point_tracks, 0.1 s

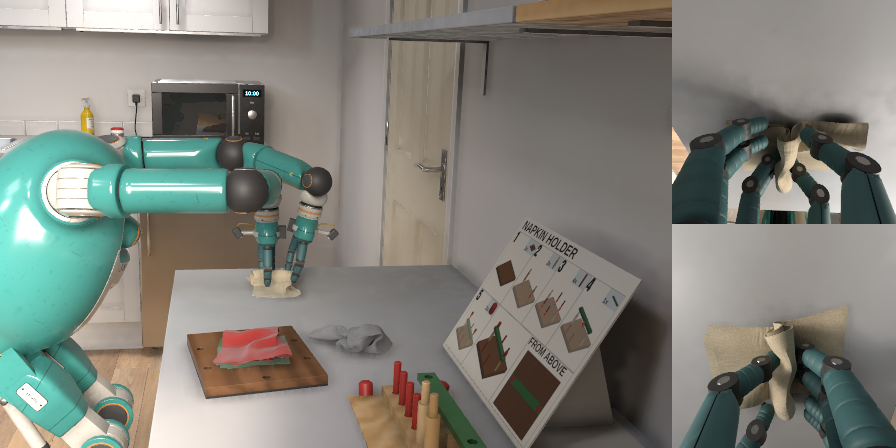R -168 134 1854, -2 97 23, -13 -23 97, 0, tips 0 -11 146, 12 5 147, -12 6 148. L -104 121 1863, -25 95 19, 13 23 -96, 34, tips 0 26 145, 12 -25 146, -12 -25 146. Base. Camera 559, 3 -98 -22
0: (266.0, 229.9, 1.827)
1: (266.4, 278.8, 1.844)
2: (266.1, 276.3, 1.864)
3: (0.000, -0.011, 0.146)
4: (0.012, 0.005, 0.147)
5: (-0.012, 0.006, 0.148)
10: (304.7, 225.8, 1.839)
11: (293.6, 275.3, 1.836)
12: (291.8, 268.8, 1.889)
13: (0.000, 0.026, 0.145)
14: (0.012, -0.025, 0.146)
15: (-0.012, -0.025, 0.146)
base: (0.000, 0.000, 0.000)

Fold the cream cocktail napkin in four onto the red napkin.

0: (266.1, 229.1, 1.827)
1: (266.4, 277.9, 1.844)
2: (266.1, 275.6, 1.863)
3: (0.000, 0.009, 0.136)
4: (0.012, -0.008, 0.140)
5: (-0.012, -0.011, 0.140)
10: (308.8, 220.9, 1.839)
11: (297.7, 270.5, 1.836)
12: (295.8, 264.0, 1.889)
13: (0.000, 0.027, 0.145)
